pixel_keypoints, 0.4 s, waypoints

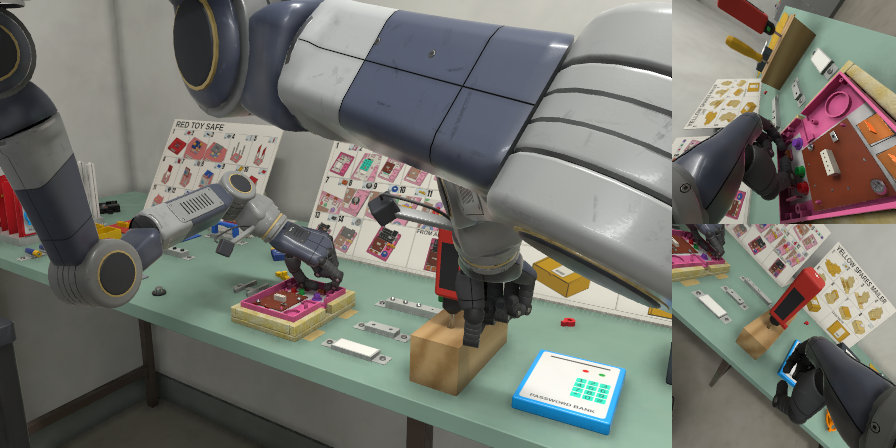R 163 134 683, 1 96 27, 41 -25 88, 4, tips 18 33 106, 18 61 108, 6 44 74, -10 40 66, -21 39 59. L -21 120 1072, 33 80 50, -87 5 49, 4, tips 18 -33 106, 18 -59 108, 6 -43 67, -10 -41 60, -21 -40 54. Base. Camera 428, -1 -96 -27

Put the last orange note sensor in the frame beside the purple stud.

R646524500637680497642664503t500499500i500500500m500500500r500501500l500500500 L467504499481586497495586496t500501500i499498500m500500503r500500502l500500502 B500500500
